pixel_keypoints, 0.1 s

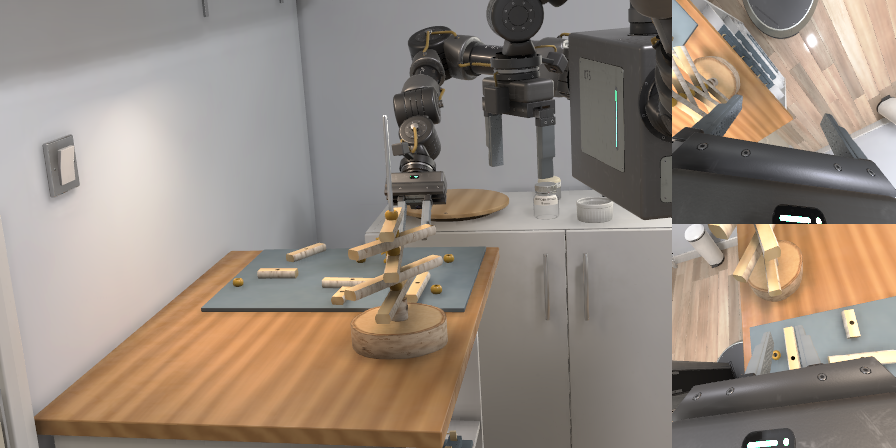R 141 16 1893, -11 86 -50, -97 2 24, 31. L 261 -86 1456, 8 97 25, 42 19 -89, 110. Base. Camera 611, -8 -97 -24

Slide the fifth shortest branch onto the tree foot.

R583457514593538515565539516 L678282500 B500500500
